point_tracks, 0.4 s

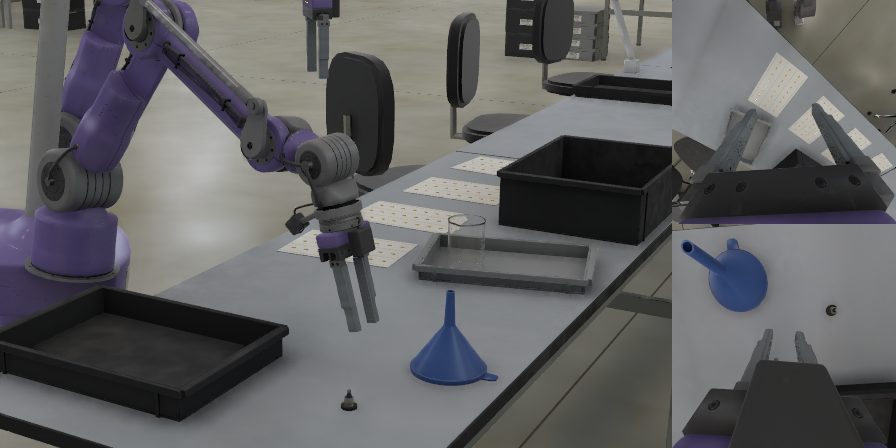R 39 138 1632, 22 97 14, -63 25 -74, 32. L -36 -300 2165, 0 96 29, -26 -28 92, 80. Camera 692, 0 -96 -29
0: (344.0, 238.5, 1.616)
1: (372.6, 312.4, 1.652)
2: (350.8, 323.5, 1.613)
10: (316.2, 4.8, 2.130)
11: (310.3, 64.0, 2.211)
12: (323.1, 71.6, 2.118)

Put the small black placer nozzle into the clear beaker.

0: (329.8, 258.8, 1.544)
1: (355.4, 338.1, 1.576)
2: (330.0, 347.7, 1.543)
10: (316.2, 4.8, 2.130)
11: (310.3, 64.0, 2.211)
12: (323.1, 71.7, 2.118)
